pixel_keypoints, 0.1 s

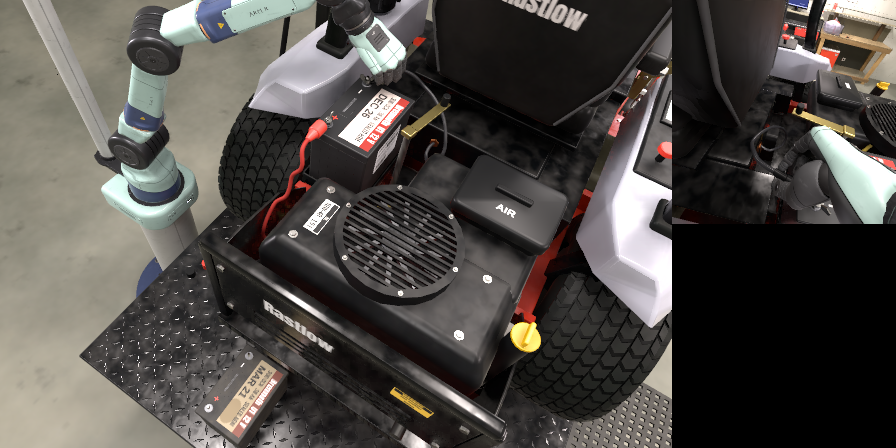R 110 -322 962, 12 20 97, 74 64 -22, 3, tips 15 34 125, 15 60 125, 6 44 74, -10 40 66, -22 39 60. Camera 1929, 9 -54 -83

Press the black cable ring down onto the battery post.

R550220500548267499554275501t500503500i500497500m500500501r500500500l500500500
